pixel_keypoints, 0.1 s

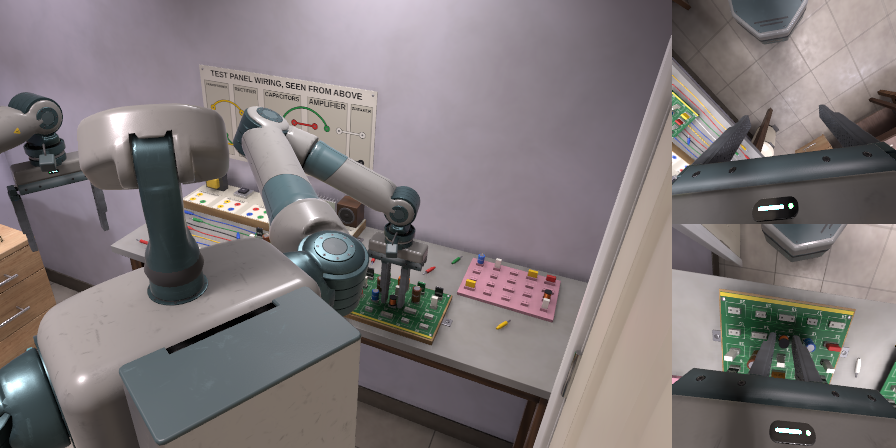R 138 183 1257, -2 86 51, -90 -24 36, 30. L -558 20 1085, -2 86 51, -80 30 -53, 128. Base. Camera 837, 2 -86 -51

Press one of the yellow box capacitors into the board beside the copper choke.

R559545496565611496546602496 L220436499 B500500500
